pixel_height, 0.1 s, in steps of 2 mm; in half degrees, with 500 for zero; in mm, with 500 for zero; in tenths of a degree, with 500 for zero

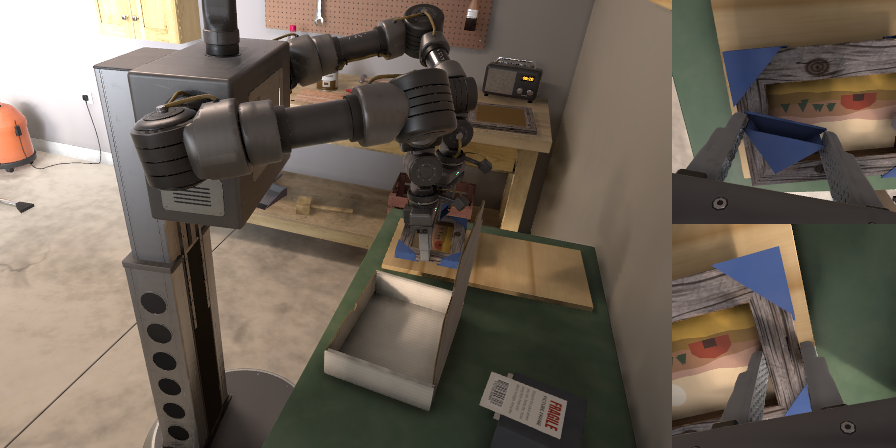R 232 611 940, 16 99 -5, -30 0 -95, 30. L 287 573 1070, 1 100 -1, -56 0 -83, 65. Base. Camera 1525, 2 50 86, 100 -4 0

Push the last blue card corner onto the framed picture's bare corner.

R425249457500500500470 L423201474501528501499 B500500500
